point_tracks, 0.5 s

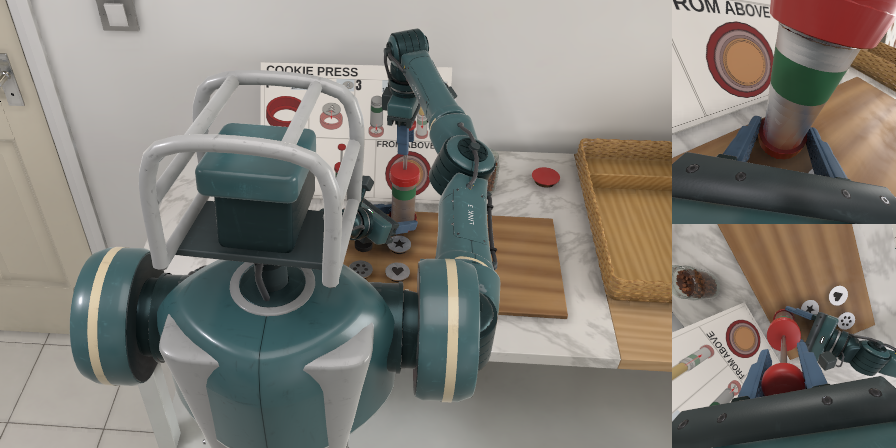R 139 -162 1507, 5 74 67, -32 65 -69, 35. L 139 -15 1638, 70 -9 71, 64 51 -57, 59. Base. Camera 1133, -2 -74 -68
0: (405.9, 89.1, 1.427)
1: (408.5, 133.4, 1.526)
2: (401.5, 149.1, 1.488)
10: (361.6, 220.9, 1.553)
11: (412.1, 225.7, 1.615)
12: (386.9, 207.1, 1.661)
base: (0.000, 0.000, 0.000)

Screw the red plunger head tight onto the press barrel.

0: (406.1, 89.5, 1.427)
1: (417.8, 134.6, 1.522)
2: (392.4, 147.7, 1.495)
10: (361.4, 220.7, 1.553)
11: (410.4, 224.3, 1.618)
12: (388.4, 208.3, 1.658)
